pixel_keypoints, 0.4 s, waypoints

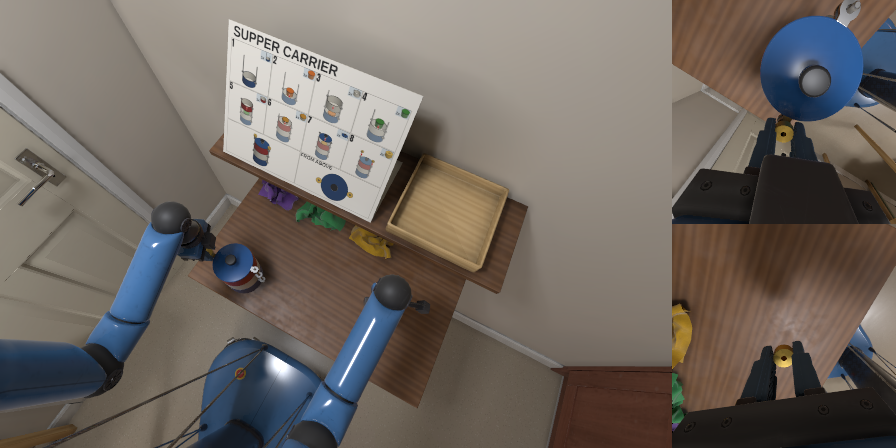R 112 231 872, -2 40 92, 4 92 -40, 23. L -350 77 894, -2 39 92, -5 92 -39, 22. Base. Camera 1037, 2 -40 -92

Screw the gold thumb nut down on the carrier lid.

R548615500540617498541638502 L355517501367547504376534497 B500500500
